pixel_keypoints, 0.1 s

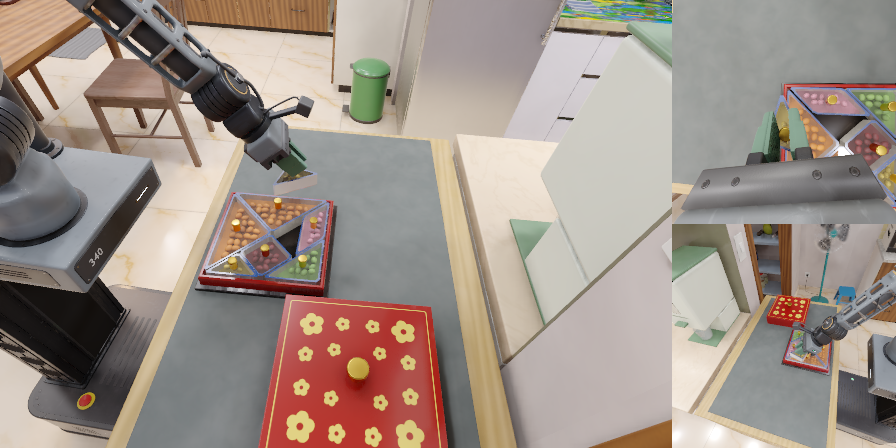R -79 -119 706, 57 50 65, 10 74 -66, 15. Camera 599, 5 -66 -75

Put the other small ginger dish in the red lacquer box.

R414360473458410480459420494
